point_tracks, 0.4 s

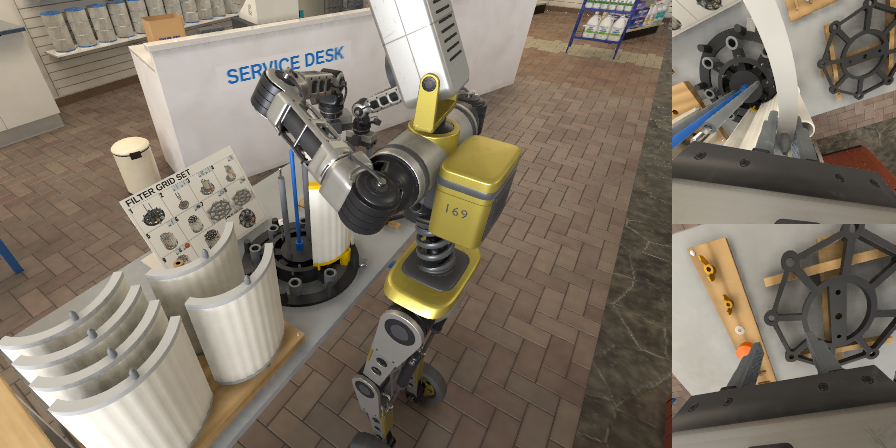R 96 -255 1518, 1 77 63, 81 37 -46, 60. L -13 -215 1147, 0 77 64, 94 -22 27, 19. Base. Camera 887, 0 -77 -63
0: (360.3, 130.1, 1.442)
1: (350.8, 155.4, 1.536)
2: (367.9, 161.3, 1.499)
10: (330.2, 112.7, 1.071)
11: (336.6, 149.9, 1.153)
12: (324.4, 152.2, 1.142)
base: (0.000, 0.000, 0.000)

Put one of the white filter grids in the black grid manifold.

10: (330.2, 115.7, 1.077)
11: (333.7, 153.1, 1.156)
12: (327.4, 154.3, 1.150)
